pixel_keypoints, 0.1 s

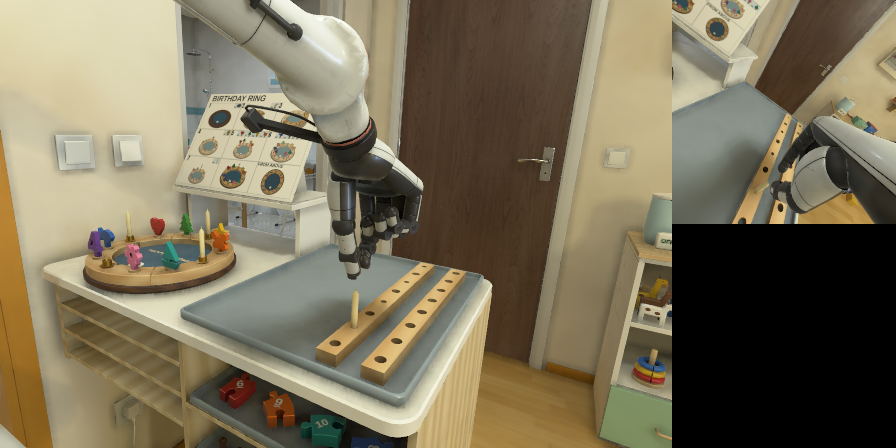R 36 55 581, -1 96 29, 51 -24 82, 5, tips 21 47 177, 22 85 178, 8 62 105, -14 57 94, -30 56 84. Base. Camera 326, 4 -97 -24

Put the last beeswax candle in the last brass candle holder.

R527447500521570495529560502t500500500i500500500m500500499l500500500 B500500500
